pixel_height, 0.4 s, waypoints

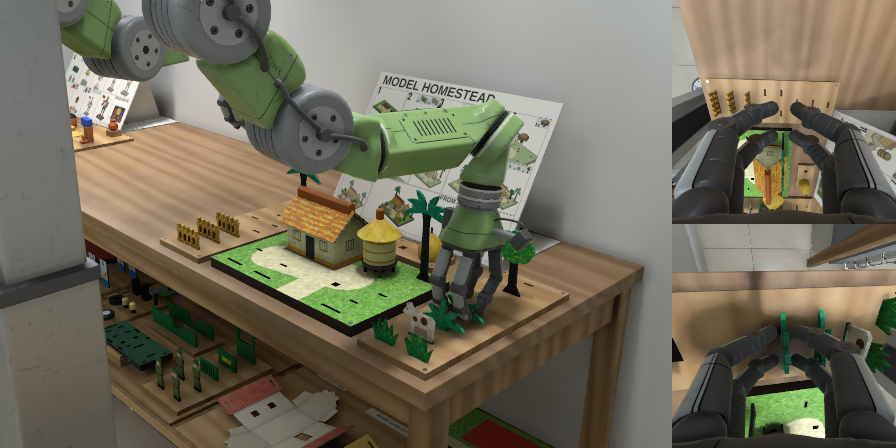R 184 513 1021, -10 99 -9, -72 -14 -68, 14, tips 18 -15 146, 18 15 147, -18 15 146, -18 -15 146. L -163 349 1459, 0 100 0, 72 0 69, 12, tips 18 14 147, 18 -14 147, -18 -14 147, -18 14 147. Base. Camera 535, 0 35 93, 100 0 0

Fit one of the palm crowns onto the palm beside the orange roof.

R461306021500500500501t500499501i500500500m500500500r500500500 L248121187500500500501t500500500i500500500m500500500r500500500 B500500500
